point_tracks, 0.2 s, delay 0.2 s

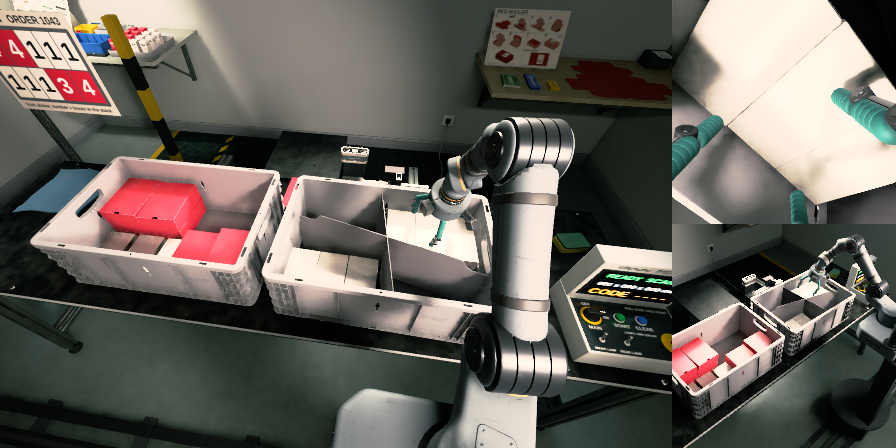R 299 0 944, 5 38 92, -17 92 -37, 120. Base. Head 10 49. Camera 871, 0 -66 -75
0: (442.1, 206.2, 0.833)
1: (432.7, 202.7, 0.969)
2: (430.3, 244.1, 0.918)
base: (0.000, 0.000, 0.000)
head: (0.175, 0.848)

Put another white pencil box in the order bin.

0: (443.5, 218.2, 0.804)
1: (433.5, 212.8, 0.940)
2: (431.2, 256.2, 0.889)
